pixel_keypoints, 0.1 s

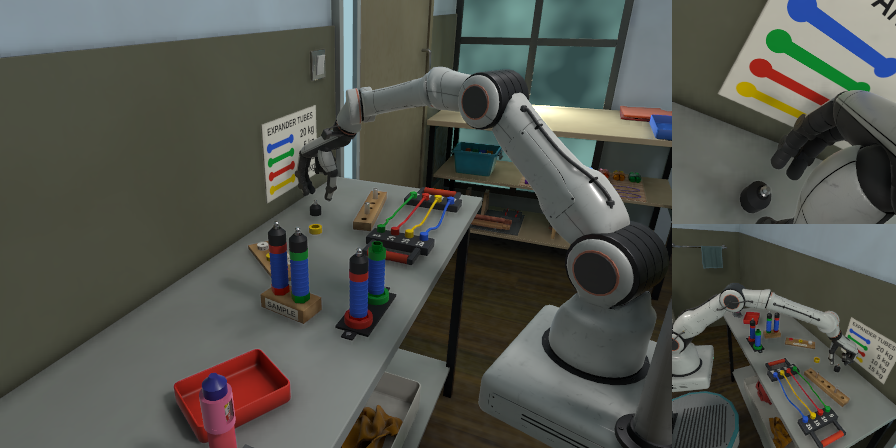R -51 -94 1431, 1 91 41, -75 -27 61, 54, tips 22 29 176, 34 104 178, 9 104 178, -14 57 94, -30 56 85. Base. Camera 567, -1 -91 -41

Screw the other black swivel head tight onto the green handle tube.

R480391501489456503472449499t500505500i500496500m500495500r500500500l500500500 B500500500
